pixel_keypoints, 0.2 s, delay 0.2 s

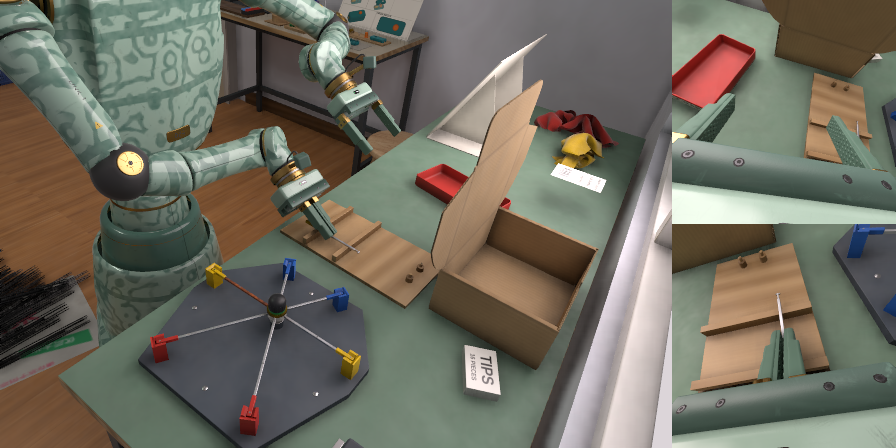R -15 15 921, 58 81 -4, -63 42 -65, 3. L 96 -182 985, 62 79 0, -57 45 -69, 110. Base. Camera 596, 9 -79 -60

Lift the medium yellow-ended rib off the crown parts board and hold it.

R455416483492487481487492485 L509306500 B500500500
